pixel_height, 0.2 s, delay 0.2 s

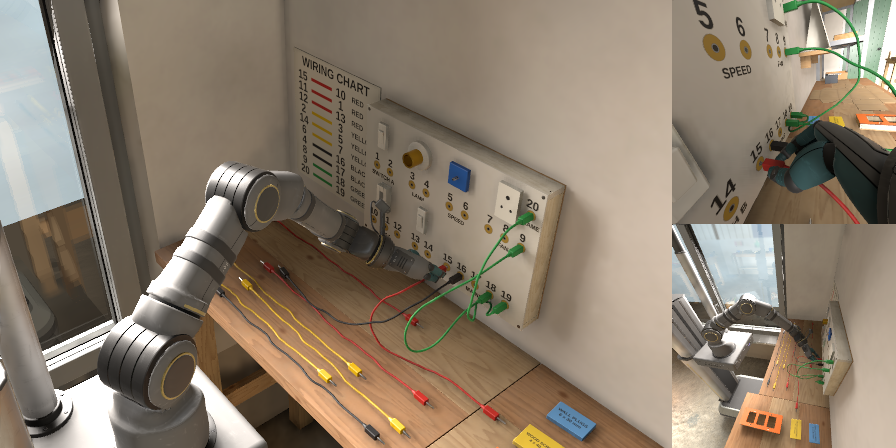R 193 865 1093, 61 61 50, 63 0 -78, 0, tips 14 31 104, 14 50 105, 5 37 53. Base. Camera 993, 0 57 82, 100 0 0

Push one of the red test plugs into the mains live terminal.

R440267129500500500499t504525488i505475487m500500501 B500500500
